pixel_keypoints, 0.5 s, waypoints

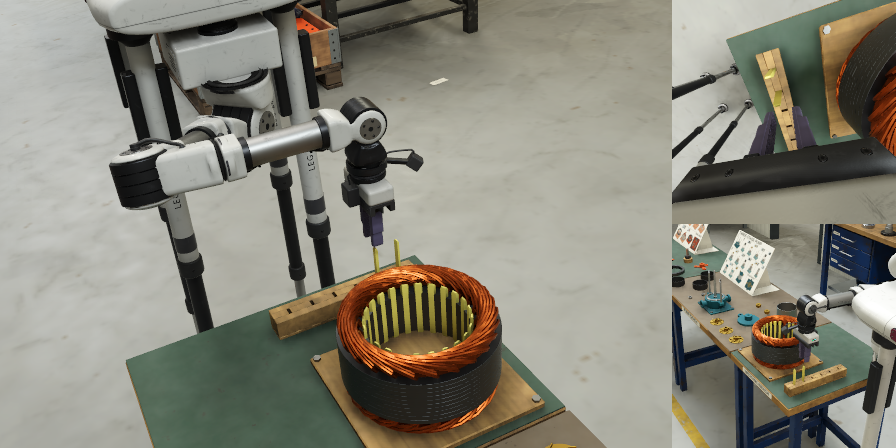R 66 18 1393, 10 84 54, 38 47 -80, 24. Base. Camera 1725, -11 -83 -54

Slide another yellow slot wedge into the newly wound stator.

R530447518531523517541541518 B500500500
